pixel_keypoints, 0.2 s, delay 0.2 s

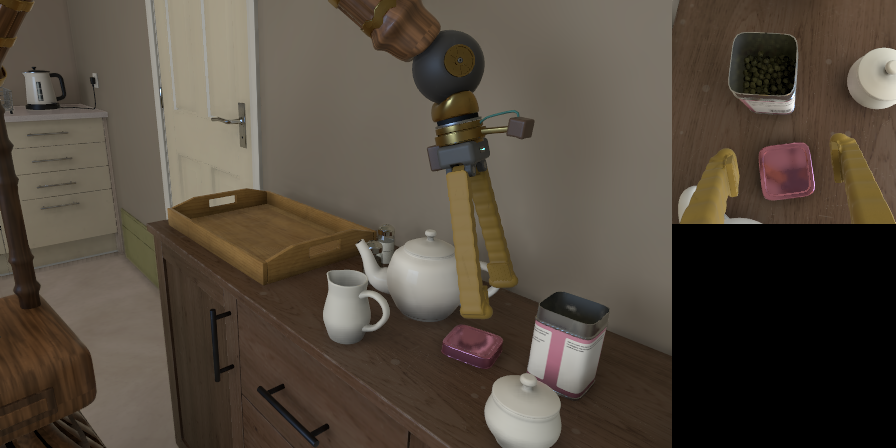R 222 96 696, 22 96 14, -57 25 -78, 100. Camera 416, 2 -95 -32

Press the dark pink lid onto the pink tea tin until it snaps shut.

R624513530
